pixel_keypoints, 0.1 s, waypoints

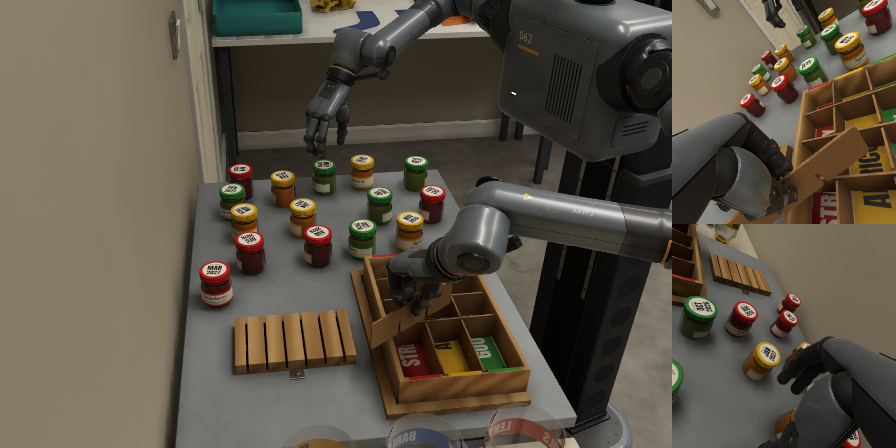R -14 -175 1480, 0 85 53, -60 42 -68, 63, tips 16 7 123, 27 86 124, 6 87 124, -13 40 67. L 124 129 1063, -6 83 56, 62 47 -63, 0, tips 17 -41 123, 24 -54 125, 6 -54 124, -14 -42 56. Camera 793, 0 -85 -53

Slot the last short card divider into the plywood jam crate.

R493305500503373498482390501t500500500i500500500m500500500r500500500 L604536489597632491590620492t504475489i499515493m500512494r500500500
